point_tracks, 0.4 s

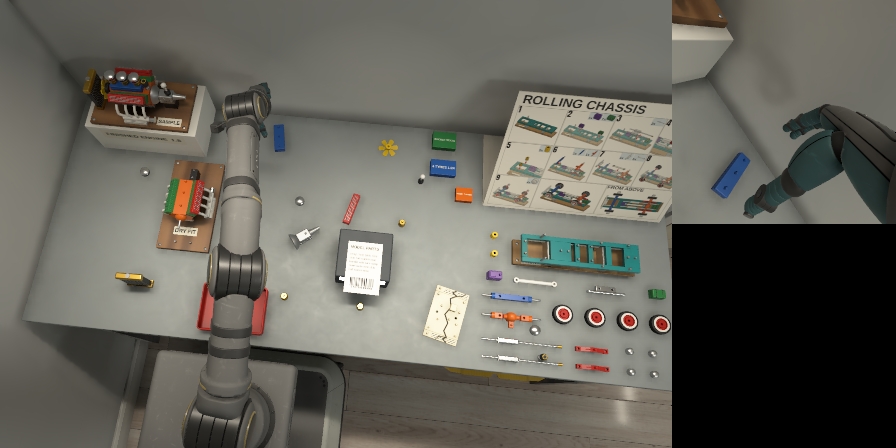R -163 -249 1150, 13 32 94, -5 -94 33, 81, tips 13 -9 104, 18 87 105, 4 88 105. Base. Camera 1153, 0 -31 -95
0: (247.7, 82.7, 1.037)
1: (263.2, 133.0, 1.134)
2: (263.2, 94.3, 1.167)
3: (0.013, -0.009, 0.104)
4: (0.018, 0.087, 0.105)
5: (0.004, 0.088, 0.105)
base: (0.000, 0.000, 0.000)

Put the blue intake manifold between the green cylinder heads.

0: (269.3, 101.4, 1.120)
1: (276.6, 146.6, 1.218)
2: (275.1, 110.2, 1.250)
